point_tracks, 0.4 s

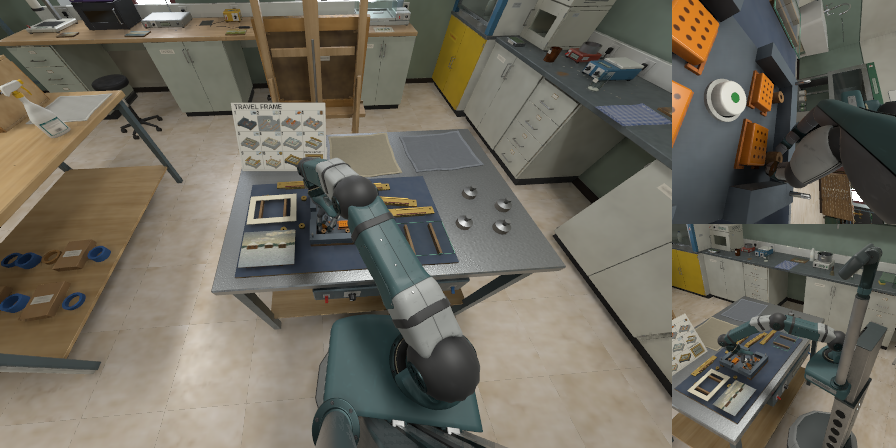R -43 23 855, -24 86 45, 86 41 -32, 6, tips 15 30 124, 16 59 126, 7 45 63. Base. Head 6 55. Camera 771, 0 -57 -82
0: (331.2, 200.6, 0.801)
1: (320.9, 227.5, 0.860)
2: (326.7, 230.5, 0.851)
3: (0.015, 0.030, 0.124)
4: (0.016, 0.059, 0.126)
5: (0.007, 0.045, 0.063)
base: (0.000, 0.000, 0.000)
head: (0.105, 0.960)

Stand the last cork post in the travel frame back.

0: (331.2, 200.6, 0.801)
1: (320.0, 227.1, 0.861)
2: (327.7, 230.9, 0.850)
3: (0.015, 0.025, 0.124)
4: (0.014, 0.065, 0.125)
